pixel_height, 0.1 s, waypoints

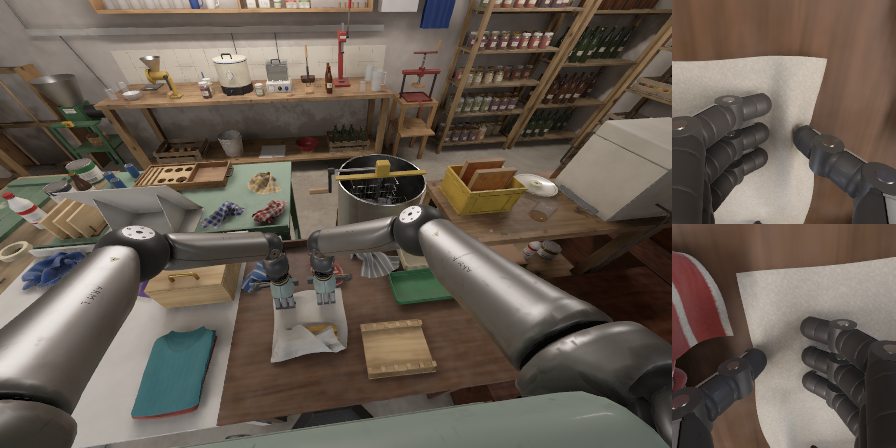R -39 800 393, 1 100 1, 12 1 -99, 25, tips 0 -22 145, 23 21 146, 0 21 146, -23 20 146. L -181 801 374, 0 100 0, -11 0 99, 17, tips 0 16 142, 23 -18 145, 0 -19 145, -23 -19 145. Base. Camera 818, 0 73 69, 100 0 0

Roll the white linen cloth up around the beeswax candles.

R325293014499499500495t500503500i500498500m500499501r500499501 L287298015500500500493t500497499i500503500m500503500r500503500 B501500500
